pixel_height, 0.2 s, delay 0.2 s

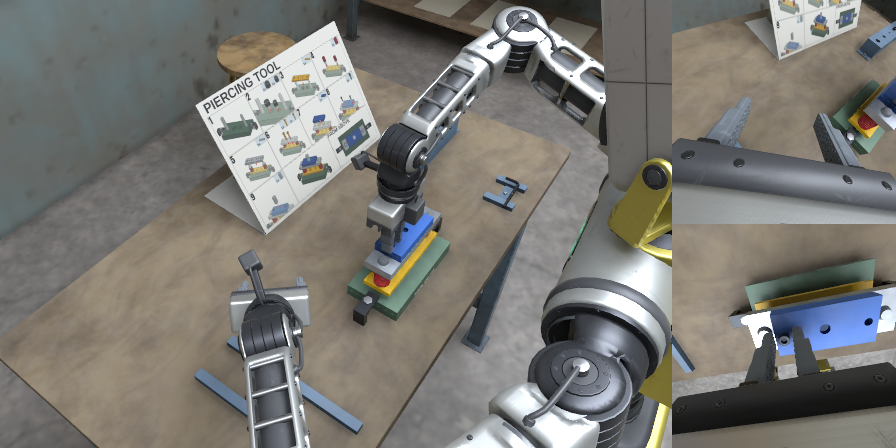R 100 740 649, 0 100 0, 55 0 83, 22. L -100 720 532, -8 57 82, 99 0 10, 76. Base. Camera 879, 0 73 68, 100 0 0

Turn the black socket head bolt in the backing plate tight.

R391240138500388500500 L271286159 B500500500
